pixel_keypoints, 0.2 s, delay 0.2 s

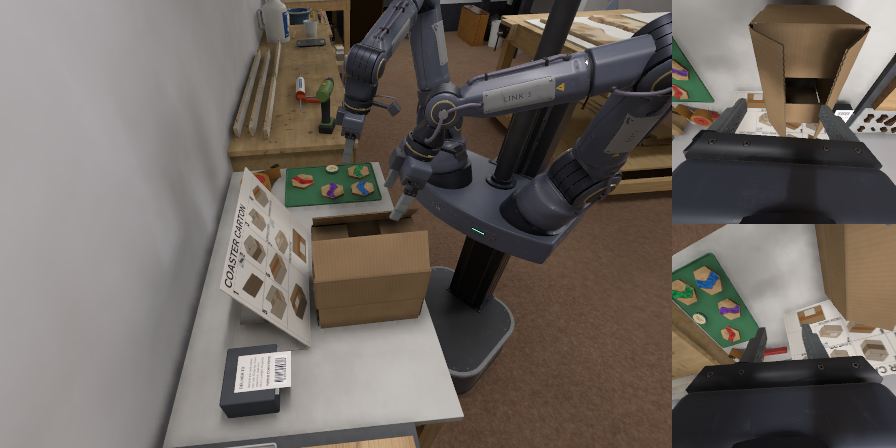R 33 -189 872, -14 71 69, -17 67 -72, 50. L 128 -59 748, -31 70 65, 0 68 -73, 105. Base. Camera 1591, -3 -74 -68

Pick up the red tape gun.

R521329496514383497510403497 L581395496560489497553436497 B498487513
